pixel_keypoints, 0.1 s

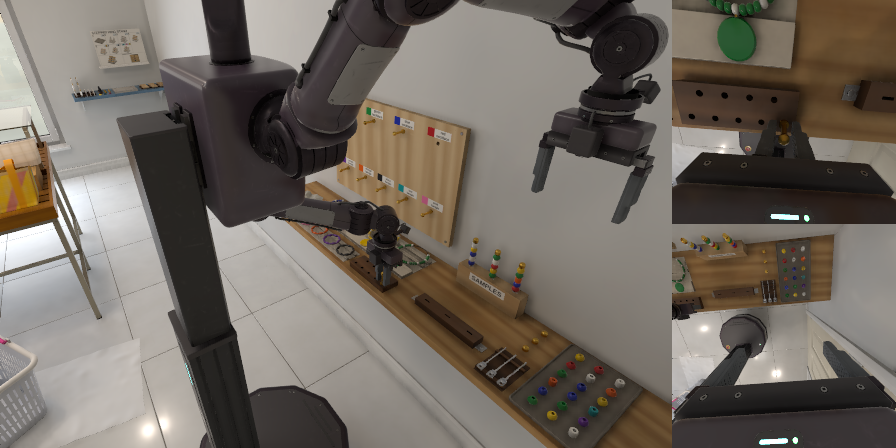R 360 -39 579, 2 86 51, 57 42 -71, 110. L 144 168 1187, 2 86 51, 57 41 -71, 21. Base. Camera 793, -2 -86 -51

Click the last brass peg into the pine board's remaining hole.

R765340500698438500785486500 L547533502550586502541576502 B500500500
